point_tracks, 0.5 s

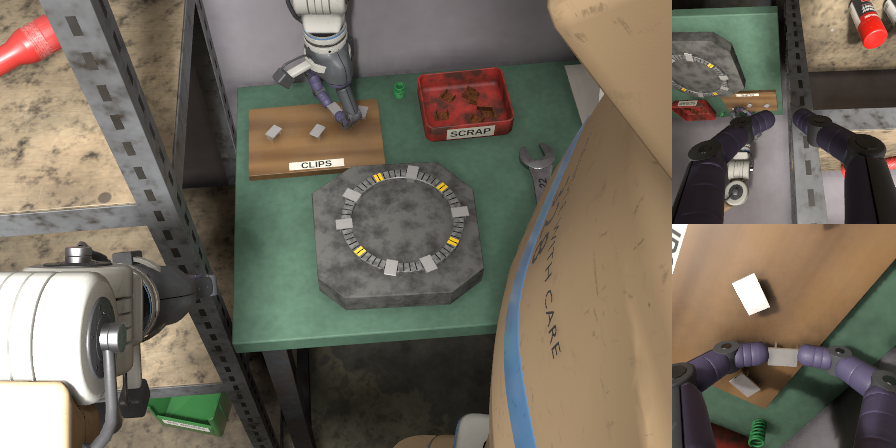R -3 -168 1176, 7 57 82, -56 -66 50, 19, tips 0 -19 130, 0 17 130. L -154 57 702, 1 -1 100, -100 9 1, 14, tips 0 15 146, 0 -15 147. Base. Camera 896, -6 -55 -83
0: (326.6, 54.4, 1.077)
1: (340.0, 120.5, 1.166)
2: (325.7, 105.4, 1.186)
3: (0.000, -0.019, 0.130)
4: (0.000, 0.017, 0.130)
10: (129.8, 298.6, 0.582)
11: (147.6, 286.6, 0.702)
12: (184.6, 283.3, 0.702)
13: (0.000, 0.015, 0.146)
14: (0.000, -0.015, 0.147)
base: (0.000, 0.000, 0.000)

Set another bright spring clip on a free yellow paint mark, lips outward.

0: (334.4, 34.5, 1.025)
1: (345.9, 101.4, 1.119)
2: (335.2, 93.5, 1.129)
3: (0.000, -0.015, 0.128)
4: (0.000, 0.011, 0.128)
10: (129.5, 298.5, 0.582)
11: (147.4, 286.5, 0.702)
12: (184.5, 283.2, 0.702)
